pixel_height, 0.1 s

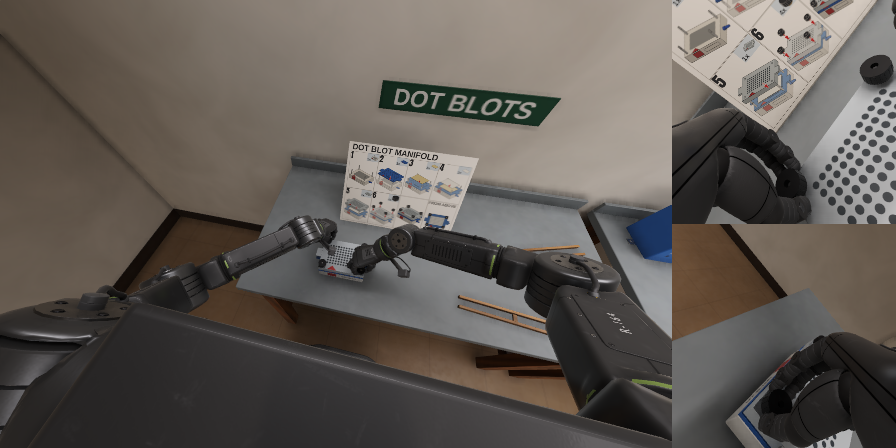R 79 670 268, 0 100 0, -100 0 -3, 19, tips 14 24 105, 20 54 106, 5 56 105, -8 34 55, -18 33 50. L -24 669 379, 0 100 0, -48 0 -88, 22, tips 13 -18 104, 20 -51 106, 6 -54 106, -9 -33 55, -18 -33 50. Base. Camera 747, 0 83 55, 100 0 0

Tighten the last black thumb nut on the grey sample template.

R360269077500515499484t499511497i499495498m500496499r500500497l501500498 L328239078500515501492t500492499i499503498m500503498r500499499l500500499 B500500500
